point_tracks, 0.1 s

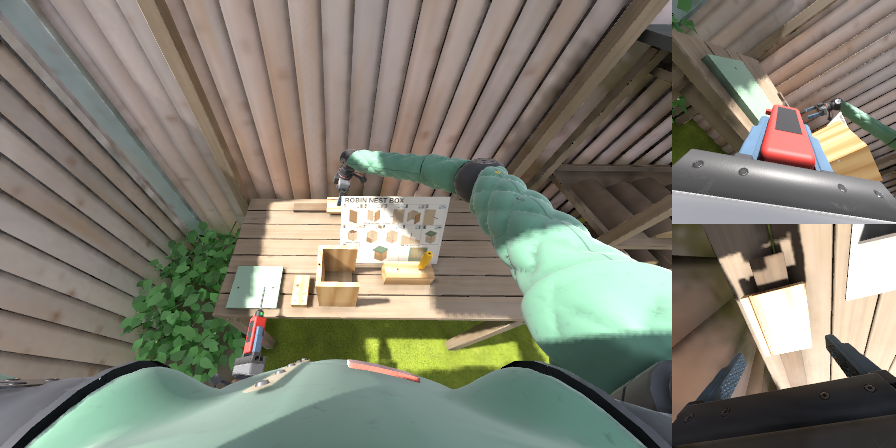R 14 -143 1095, -22 60 77, 0 79 -61, 110. L -266 357 742, -1 -80 60, 71 -43 -56, 42. Base. Head 0 52. Camera 1644, 0 -61 -79
0: (344.0, 175.0, 1.002)
1: (337.9, 184.5, 1.134)
2: (338.0, 203.5, 1.055)
10: (246.2, 374.6, 0.669)
11: (259.6, 329.3, 0.724)
12: (250.1, 332.3, 0.759)
base: (0.000, 0.000, 0.000)
head: (0.000, 0.905)

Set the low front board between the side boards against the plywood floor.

0: (344.3, 178.8, 1.020)
1: (338.4, 187.9, 1.152)
2: (338.6, 206.7, 1.073)
10: (246.1, 374.5, 0.669)
11: (258.7, 329.5, 0.727)
12: (250.7, 332.0, 0.756)
